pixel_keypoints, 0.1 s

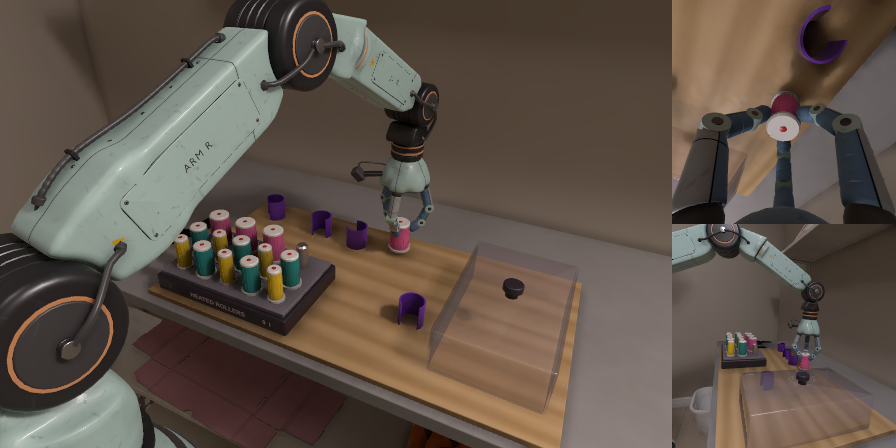R 130 2 968, -1 86 51, 46 -45 76, 31, tips 0 -25 146, 20 12 145, -20 11 145. Base. Camera 578, 0 -86 -51

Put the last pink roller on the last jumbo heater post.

R550408465541498473551487461t500511495i486491494m514492493 B500500500
